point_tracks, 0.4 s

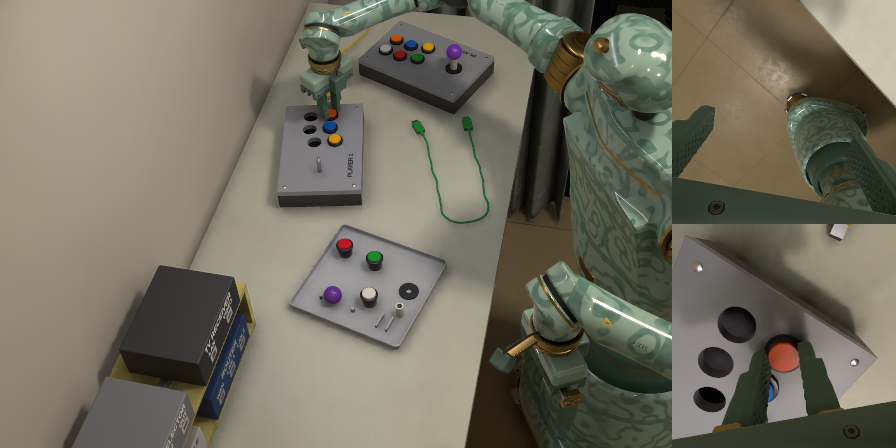R -13 -252 2028, 7 66 75, 72 -55 41, 24. L 298 229 1310, 8 66 75, -26 -71 65, 110. Base. Camera 1426, -8 -66 -75
0: (324.5, 65.4, 1.939)
1: (321.7, 113.5, 2.019)
2: (336.4, 103.4, 2.037)
10: (553.6, 336.9, 1.220)
11: (527.2, 347.8, 1.352)
12: (564.5, 423.8, 1.268)
base: (0.000, 0.000, 0.000)

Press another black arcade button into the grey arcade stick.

0: (324.7, 69.9, 1.947)
1: (323.5, 116.4, 2.030)
2: (334.7, 108.7, 2.044)
10: (553.4, 337.1, 1.220)
11: (527.0, 348.1, 1.353)
12: (564.2, 424.0, 1.268)
